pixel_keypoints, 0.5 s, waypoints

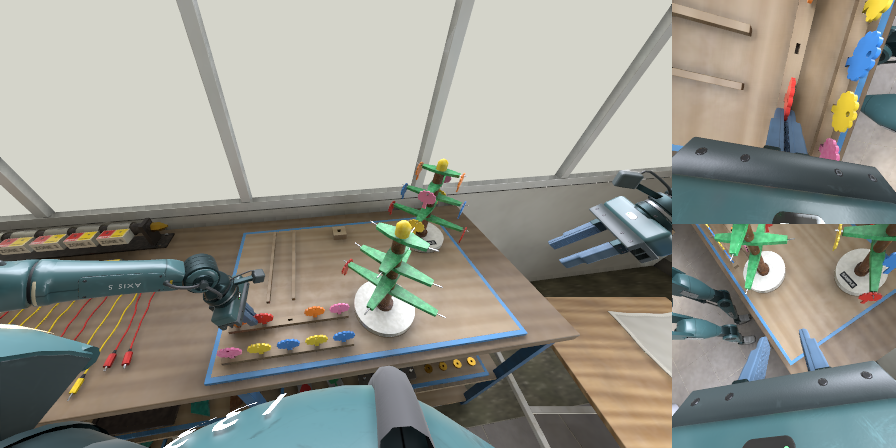R 459 56 452, -56 53 64, 27 -62 74, 42. L -217 248 584, 26 72 64, 14 63 -76, 3. Base. Camera 617, 0 -77 -64

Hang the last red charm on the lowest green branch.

R811492500734558495717523505 L389590447416633460417624451 B500501499
